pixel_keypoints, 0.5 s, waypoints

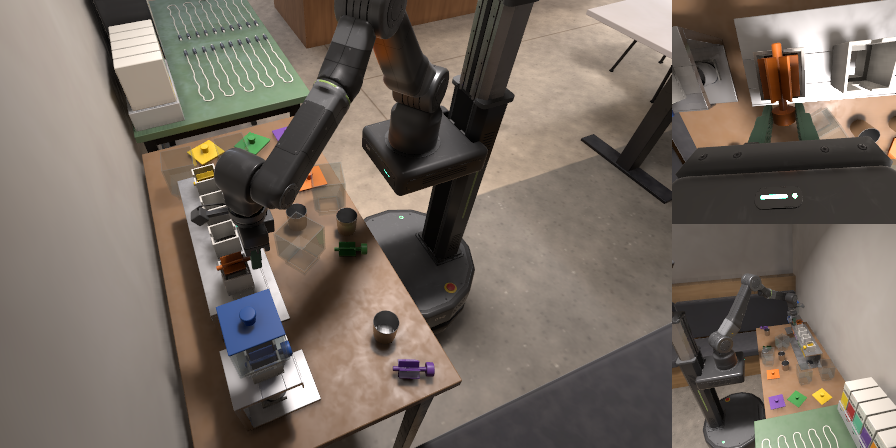R -171 69 883, -5 69 73, -38 -69 62, 28. Base. Camera 912, -1 -65 -76

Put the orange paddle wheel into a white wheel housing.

R413495513421562515417543507 B500500500
